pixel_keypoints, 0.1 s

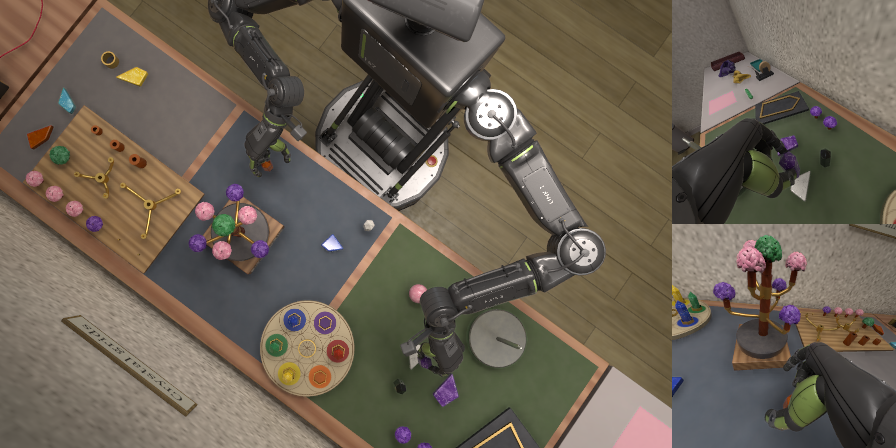R -160 -146 1343, 19 46 87, -89 46 -5, 42, tips 15 7 125, 15 86 125, 7 43 74, -10 41 66, -21 39 60. L 214 323 1252, -28 34 90, -66 -74 8, 10, tips 15 -30 124, 16 -65 125, 7 -45 62, -10 -42 56, -22 -42 51. Base. Camera 1452, 0 -9 -100

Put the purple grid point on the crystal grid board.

R421370500449403500424422500t500500500i500500500m500500500r500500500l500500500 L614694500587699500593708500t501487496i501512496m500500500r500500500l501501501 B490449483
